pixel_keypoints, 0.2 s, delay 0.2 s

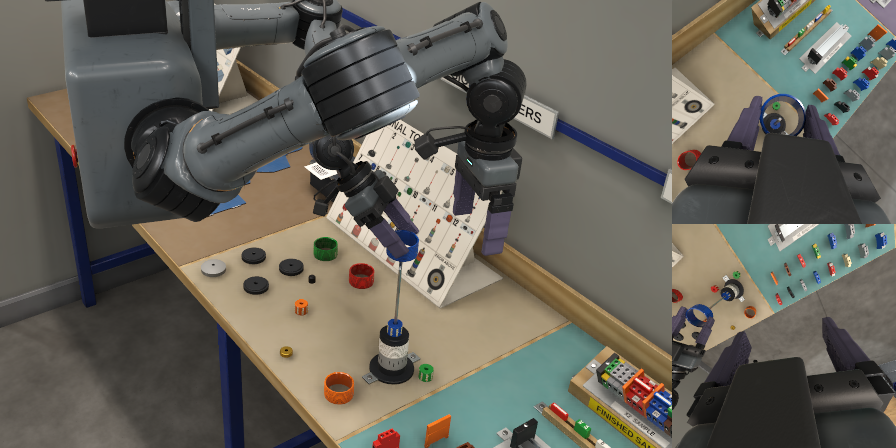R 202 2 1222, -3 83 55, 27 54 -80, 94. L 120 28 1504, 61 76 23, -34 51 -79, 55. Base. Camera 1160, 3 -83 -55

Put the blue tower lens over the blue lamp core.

L523486522558577524569546520 B500500500
